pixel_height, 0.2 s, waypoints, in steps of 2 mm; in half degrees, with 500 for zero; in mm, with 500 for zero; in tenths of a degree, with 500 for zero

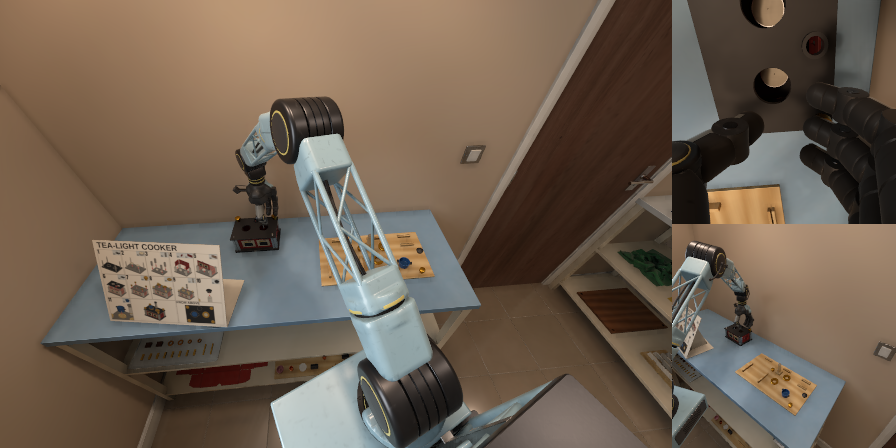R -297 732 794, 0 100 1, 5 -1 100, 33, tips 0 -29 176, 30 27 178, 0 27 178, -30 27 178. Base. Camera 1757, 0 70 71, 100 0 0

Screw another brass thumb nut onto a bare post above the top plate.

R278216512499487499501t500500500i500499500m500500500r500500500 B500500500
